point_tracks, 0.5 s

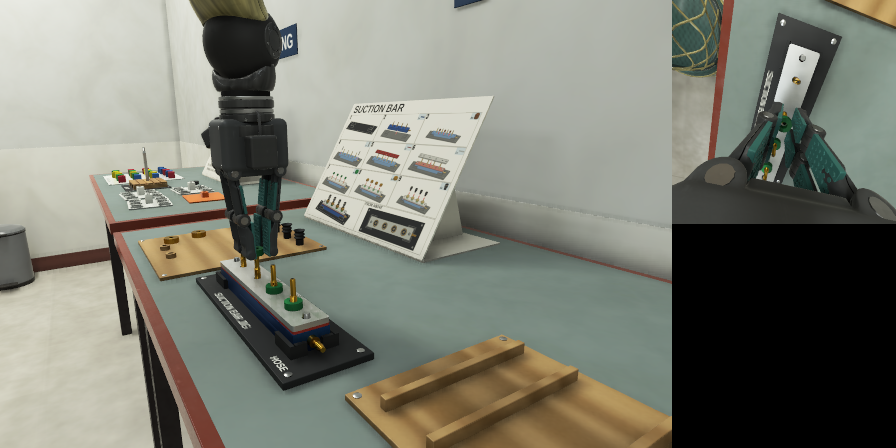R -102 20 558, 2 97 24, 86 -14 49, 14. Camera 1019, -2 -97 -24
0: (247.9, 141.6, 0.529)
1: (240.7, 240.9, 0.550)
2: (266.8, 236.6, 0.567)

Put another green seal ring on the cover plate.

0: (249.7, 164.3, 0.536)
1: (248.2, 260.6, 0.560)
2: (263.2, 257.7, 0.570)
